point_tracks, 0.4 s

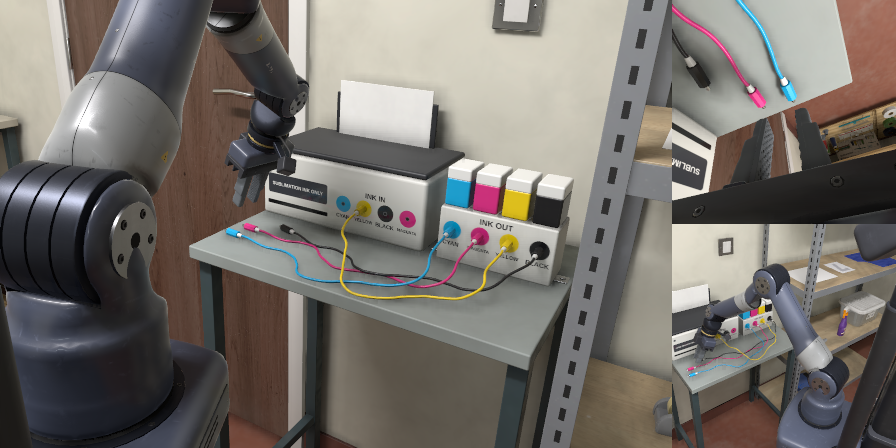R -162 -50 1100, -34 73 59, -66 26 -70, 24. Camera 458, 3 -93 -38
0: (263.3, 142.0, 1.029)
1: (254.4, 192.8, 1.116)
2: (236.0, 198.4, 1.085)

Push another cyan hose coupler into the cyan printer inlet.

0: (254.1, 155.8, 1.045)
1: (241.0, 205.5, 1.127)
2: (225.4, 212.3, 1.092)
